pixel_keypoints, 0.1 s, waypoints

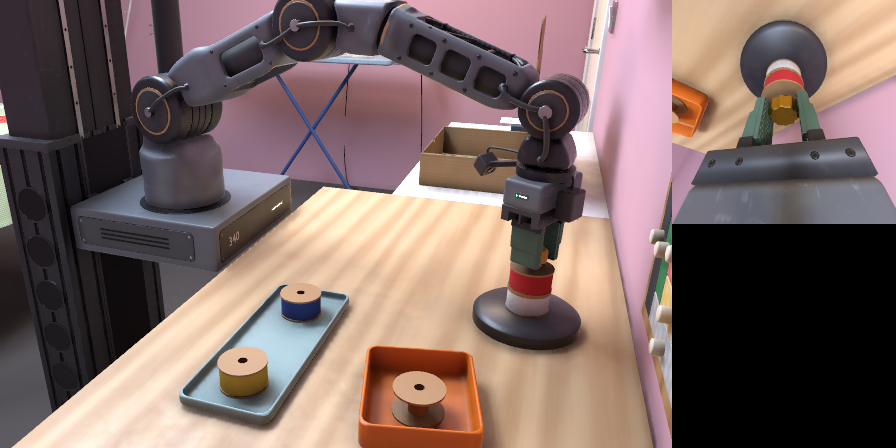R 257 36 782, 0 93 37, 74 -25 62, 32. Base. Camera 426, 0 -93 -37

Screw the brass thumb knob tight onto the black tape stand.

R708406501680541516711538486 B500500500
